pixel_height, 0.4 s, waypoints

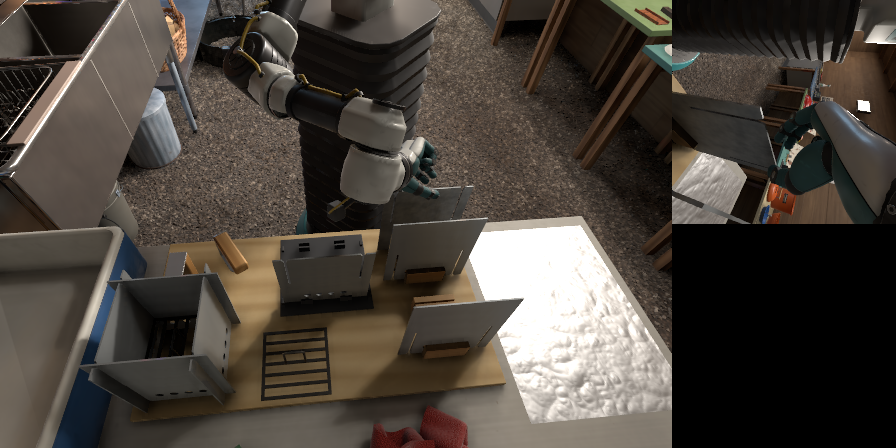R 175 493 490, 76 64 7, -9 0 100, 29, tips 15 25 125, 24 68 125, 6 68 125, -10 41 66, -21 39 59. Base. Camera 710, 0 78 63, 100 0 0

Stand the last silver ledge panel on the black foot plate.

R426197178500500500492t500503500i500497500m501498500r500499500l500500500 B500500500
